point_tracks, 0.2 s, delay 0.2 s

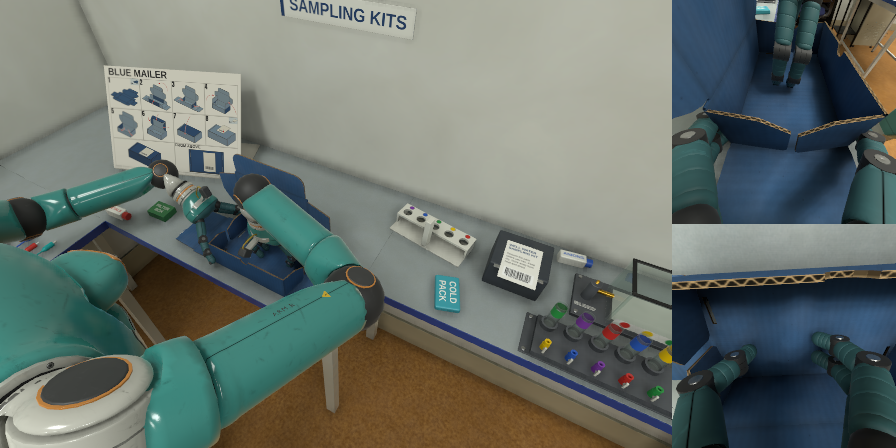R -145 77 896, 5 59 81, -87 -36 32, 60, tips 0 -39 145, 12 38 146, -12 38 146. L -255 33 938, 74 67 8, -50 63 -59, 126, tips 0 84 140, 12 -68 148, -12 -65 146. Base. Camera 724, -1 -69 -72
0: (264.6, 226.2, 0.799)
1: (288.9, 261.6, 0.883)
2: (261.5, 248.6, 0.909)
3: (0.000, -0.039, 0.145)
4: (0.012, 0.038, 0.146)
5: (-0.012, 0.038, 0.146)
10: (197.5, 204.1, 0.928)
11: (214.1, 255.7, 0.895)
12: (252.5, 218.0, 0.981)
13: (0.000, 0.084, 0.140)
14: (0.012, -0.068, 0.148)
15: (-0.012, -0.065, 0.146)
base: (0.000, 0.000, 0.000)

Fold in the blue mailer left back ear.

0: (261.5, 215.3, 0.739)
1: (282.2, 250.8, 0.835)
2: (256.0, 229.0, 0.857)
3: (0.000, -0.041, 0.145)
4: (0.012, 0.040, 0.147)
5: (-0.012, 0.039, 0.147)
10: (197.6, 203.8, 0.929)
11: (214.6, 254.5, 0.897)
12: (251.5, 219.1, 0.980)
13: (0.000, 0.068, 0.147)
14: (0.012, -0.061, 0.150)
15: (-0.012, -0.035, 0.148)
